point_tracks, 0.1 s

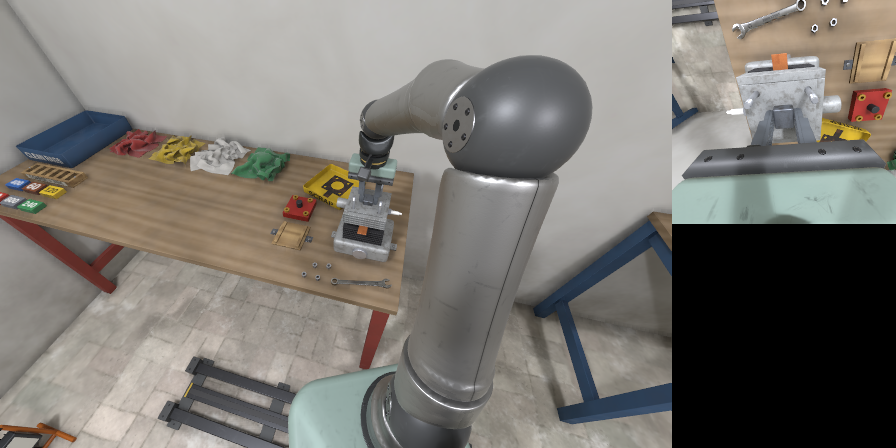R 90 -71 716, 0 66 75, -97 -19 17, 28. Head -10 48. Camera 679, 0 -66 -75
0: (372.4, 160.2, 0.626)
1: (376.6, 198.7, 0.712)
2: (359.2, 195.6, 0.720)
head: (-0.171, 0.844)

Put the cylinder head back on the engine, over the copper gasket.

0: (372.5, 160.2, 0.626)
1: (379.5, 199.2, 0.711)
2: (356.4, 195.1, 0.722)
head: (-0.173, 0.844)
